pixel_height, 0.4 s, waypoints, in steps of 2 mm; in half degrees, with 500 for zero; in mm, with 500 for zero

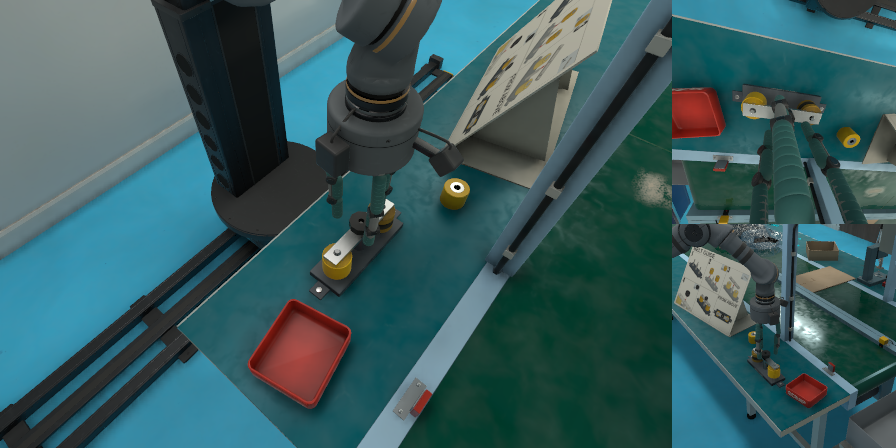R 43 456 335, -1 100 0, -23 0 97, 58. Camera 1299, 1 82 57, 100 -1 0

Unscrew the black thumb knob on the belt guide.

R360219417500500500489
